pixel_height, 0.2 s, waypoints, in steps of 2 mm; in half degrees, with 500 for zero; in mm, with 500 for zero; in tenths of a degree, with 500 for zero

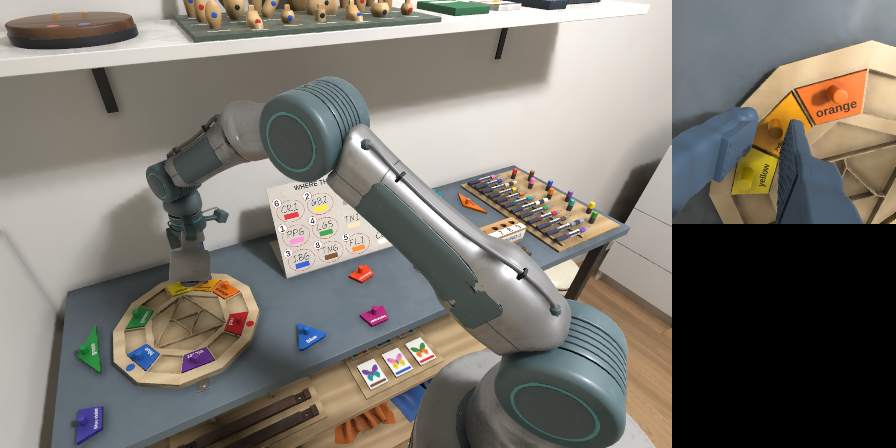R -299 601 614, 2 100 -3, 42 -4 -91, 22. Base. Camera 1467, 0 59 80, 100 -1 0

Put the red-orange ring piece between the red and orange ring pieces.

R217264448500499500500 B500500500
